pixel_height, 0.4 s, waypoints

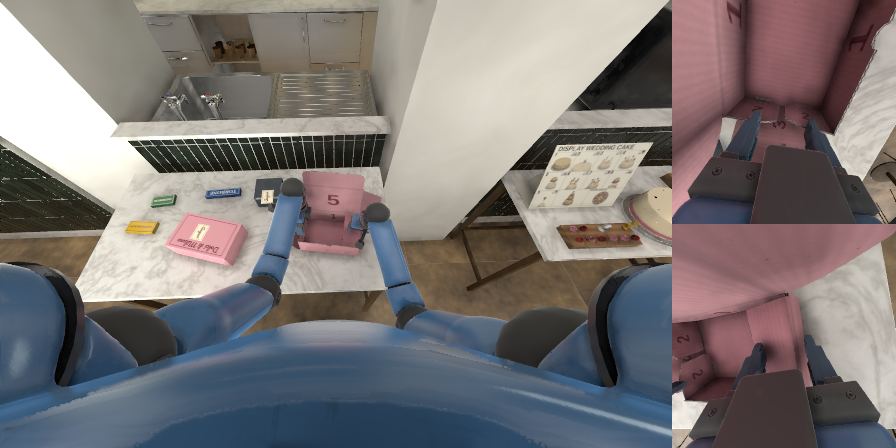R 85 791 430, -18 94 28, 97 22 -11, 56. L -135 779 444, 0 100 1, -11 1 -99, 63. Base. Head 0 60. Camera 866, 0 87 50, 100 0 0

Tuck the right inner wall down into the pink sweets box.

R356232042507502475481 L301225078500500500501 B500500500 E499500
